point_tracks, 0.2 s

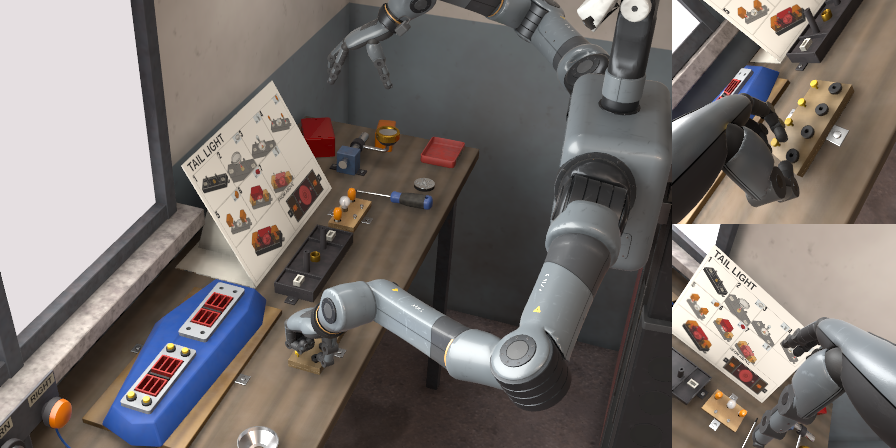R 50 -302 1909, -1 83 56, -96 -16 23, 96, tips 17 -13 122, 29 106 123, 6 107 125, -18 107 121. L -41 242 1685, -2 82 57, 65 44 -61, 13, tips 17 -26 107, 26 -67 109, 6 -44 75, -13 -40 67. Base. Camera 1181, 1 -83 -56
0: (360.2, 24.1, 1.841)
1: (386.1, 82.1, 1.895)
2: (332.4, 75.2, 1.922)
3: (0.017, -0.013, 0.122)
4: (0.029, 0.106, 0.123)
5: (0.006, 0.107, 0.125)
6: (-0.018, 0.107, 0.121)
10: (312.8, 303.9, 1.617)
11: (318.3, 358.6, 1.675)
12: (307.0, 349.3, 1.695)
13: (0.017, -0.026, 0.107)
14: (0.026, -0.067, 0.109)
15: (0.006, -0.044, 0.075)
16: (-0.013, -0.040, 0.067)
base: (0.000, 0.000, 0.000)

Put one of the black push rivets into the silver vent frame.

0: (360.2, 24.1, 1.841)
1: (386.0, 82.1, 1.896)
2: (332.4, 75.3, 1.922)
10: (313.3, 309.4, 1.624)
11: (318.6, 363.7, 1.683)
12: (307.3, 354.3, 1.703)
13: (0.017, -0.027, 0.107)
14: (0.026, -0.067, 0.108)
